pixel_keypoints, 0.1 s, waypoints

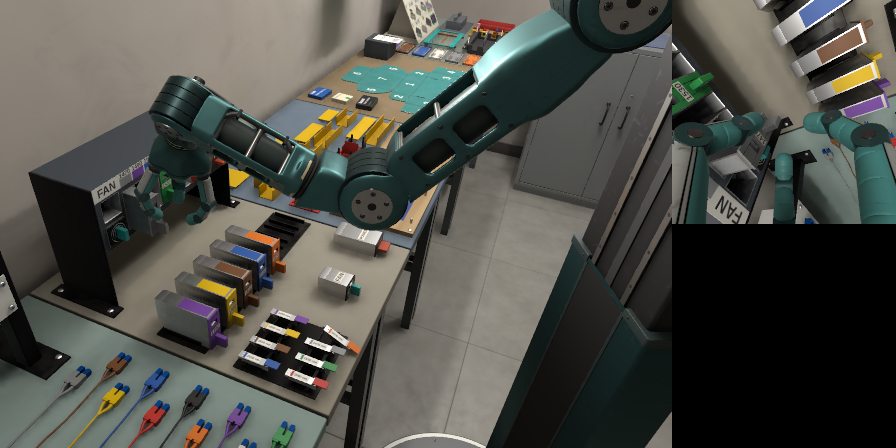R -263 -26 841, -28 72 64, 9 68 -73, 44, tips 0 -31 153, 26 15 152, -26 15 152. Base. Camera 684, 7 -81 -58

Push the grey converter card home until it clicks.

R368429532363480538349522538i499500500m499500500 B500500500
